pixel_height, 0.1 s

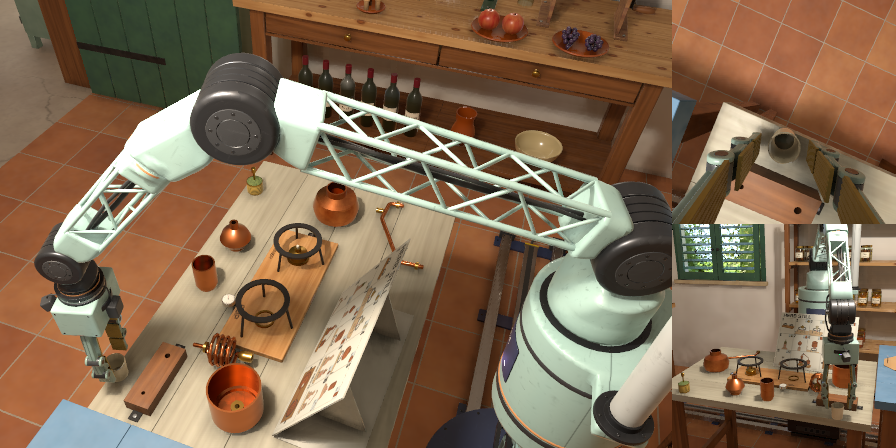R -460 1126 718, 0 100 0, 6 0 100, 70. Camera 1195, 2 70 72, 100 -3 0

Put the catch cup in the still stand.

R111357069500500500465
